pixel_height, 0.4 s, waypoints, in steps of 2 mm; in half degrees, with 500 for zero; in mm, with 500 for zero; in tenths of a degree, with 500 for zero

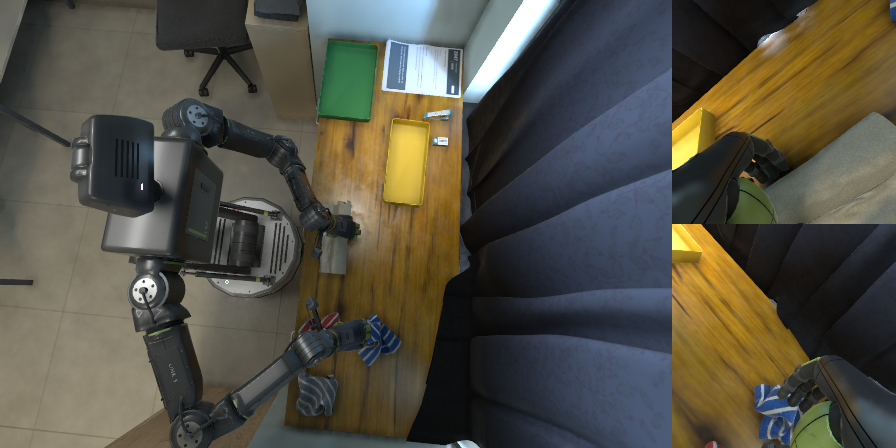R 36 1021 -99, -1 100 0, 98 1 18, 46, tips 15 16 124, 21 77 125, 4 77 125, -13 78 122, -28 79 109. L 14 1151 190, -10 99 1, -99 -11 6, 58, tips 15 -11 124, 21 -84 126, 4 -84 125, -13 -84 122, -27 -82 111. Base. Camera 1922, 0 98 20, 100 0 0

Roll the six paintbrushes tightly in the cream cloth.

R348325450500500500501t500500500i500500500m500500500r500500500l500500500 L341235386500500502491t500492500i500504500m500504500r500503500l500500498 B500500500
